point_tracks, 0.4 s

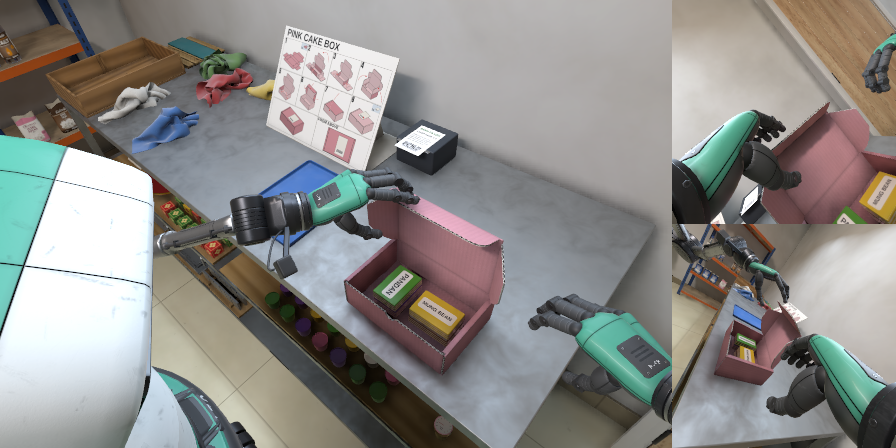R 291 167 557, -14 29 95, -42 -88 21, 63, tips 15 8 124, 21 85 125, 4 86 126, -12 86 121, -28 88 110. L 87 -10 677, 75 28 59, -60 67 44, 69, tips 15 -10 125, 21 -96 127, 4 -92 126, -13 -92 122, -27 -91 108. Base. Camera 1510, -10 -70 -71
0: (626.6, 347.7, 0.443)
1: (571.2, 378.5, 0.548)
2: (538.3, 319.7, 0.565)
3: (0.015, 0.008, 0.124)
4: (0.021, 0.085, 0.125)
5: (0.004, 0.086, 0.126)
6: (-0.012, 0.086, 0.121)
7: (-0.028, 0.088, 0.110)
10: (332.7, 192.4, 0.606)
11: (371.4, 234.8, 0.697)
12: (407.4, 197.3, 0.658)
13: (0.015, -0.010, 0.125)
14: (0.021, -0.096, 0.127)
15: (0.004, -0.092, 0.126)
16: (-0.013, -0.092, 0.122)
17: (-0.027, -0.091, 0.108)
base: (0.000, 0.000, 0.000)

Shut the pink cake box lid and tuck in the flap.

0: (606.6, 280.9, 0.469)
1: (544.1, 309.1, 0.583)
2: (516.4, 256.1, 0.584)
4: (0.021, 0.086, 0.125)
7: (-0.028, 0.087, 0.109)
10: (323.1, 157.7, 0.636)
11: (358.2, 211.3, 0.718)
12: (396.0, 184.1, 0.674)
13: (0.015, -0.009, 0.124)
14: (0.021, -0.089, 0.125)
15: (0.004, -0.088, 0.125)
16: (-0.013, -0.087, 0.122)
17: (-0.027, -0.088, 0.110)
base: (0.000, 0.000, -0.001)
